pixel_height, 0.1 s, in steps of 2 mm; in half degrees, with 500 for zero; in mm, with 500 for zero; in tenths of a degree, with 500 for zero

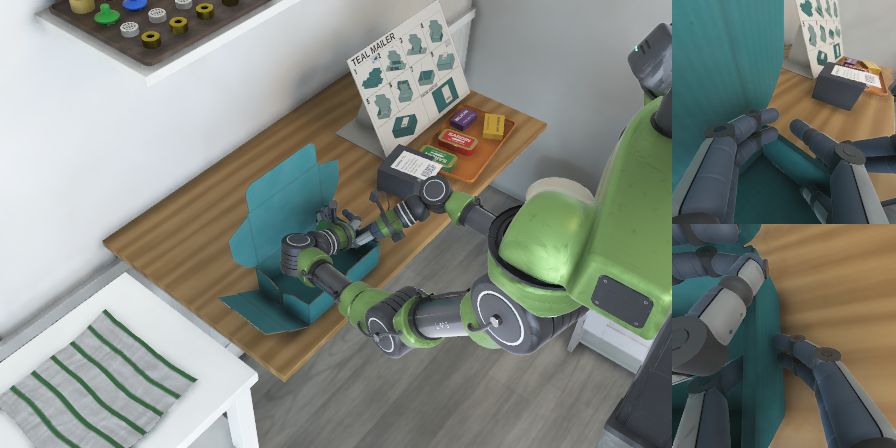R 60 1308 1243, -57 77 29, 64 19 74, 6, tips 0 -26 144, 12 -3 146, -12 -2 145. L 8 1243 1267, 8 34 94, 100 0 -9, 11, tips 0 15 146, 12 -14 147, -12 -13 146. Base. Camera 2221, 0 71 70, 100 0 0

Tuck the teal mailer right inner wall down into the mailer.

R359238457500500500494t500507498i500498499m500494497 L339217481499500500501t500500500i500500500m500499501
